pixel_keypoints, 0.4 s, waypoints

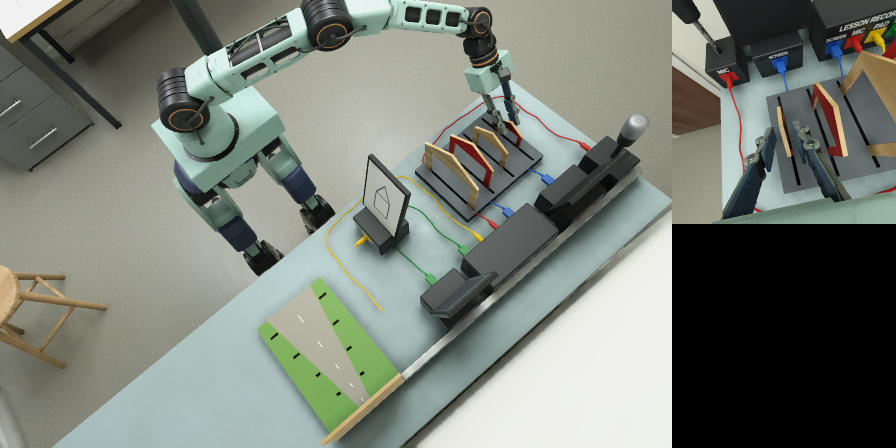R 443 -263 1212, 48 69 54, -77 63 -11, 31. Base. Camera 1185, -18 -36 -92

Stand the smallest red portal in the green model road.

R655290503676340503662358503
